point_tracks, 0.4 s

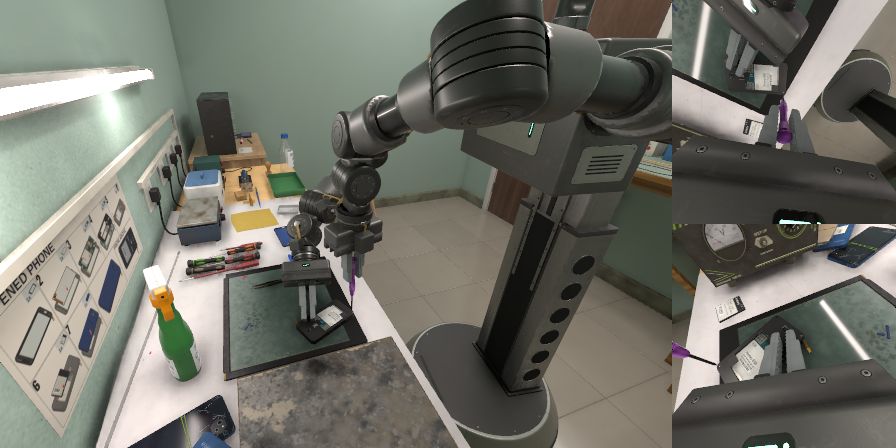R -60 199 667, 9 86 -51, -99 5 -9, 8. L 35 104 643, 0 88 48, 84 -26 48, 16. Camera 521, 0 -88 -48
0: (305.2, 263.1, 0.728)
1: (313.8, 313.1, 0.669)
2: (301.1, 314.1, 0.666)
10: (353.0, 222.2, 0.586)
11: (358.3, 269.3, 0.652)
12: (344.6, 275.0, 0.635)

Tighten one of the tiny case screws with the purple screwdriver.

0: (305.2, 263.8, 0.730)
1: (314.1, 313.8, 0.671)
2: (300.9, 314.9, 0.668)
10: (352.0, 223.4, 0.584)
11: (350.4, 270.4, 0.651)
12: (350.8, 276.4, 0.633)
